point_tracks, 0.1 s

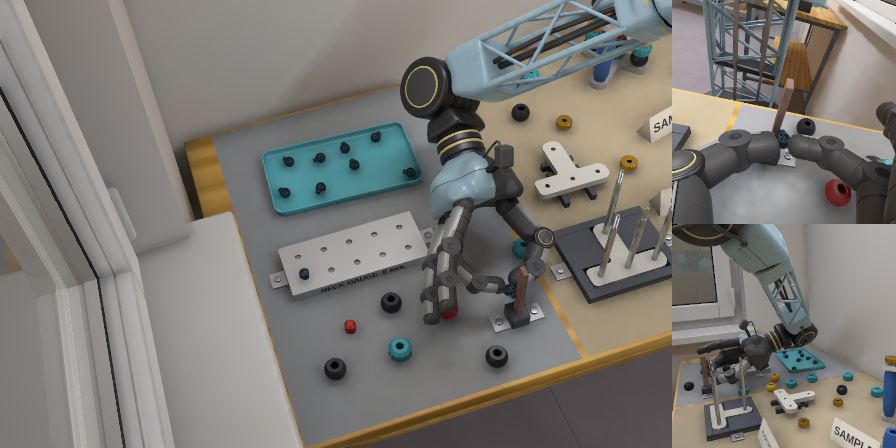R 212 78 1046, 26 92 -30, -94 18 -28, 7, tips 0 -17 159, 30 95 176, 0 14 161, -30 95 176. Base. Camera 1715, -8 -62 -78
0: (476.8, 197.6, 1.082)
1: (516.9, 284.2, 1.050)
2: (497.4, 288.5, 1.042)
3: (0.000, -0.017, 0.159)
4: (0.030, 0.095, 0.176)
5: (0.000, 0.014, 0.161)
6: (-0.030, 0.095, 0.176)
base: (0.000, 0.000, 0.000)

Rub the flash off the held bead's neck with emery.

0: (475.6, 197.2, 1.081)
1: (513.2, 284.4, 1.049)
2: (498.7, 287.6, 1.043)
3: (0.000, -0.007, 0.153)
4: (0.030, 0.096, 0.176)
5: (0.000, -0.004, 0.150)
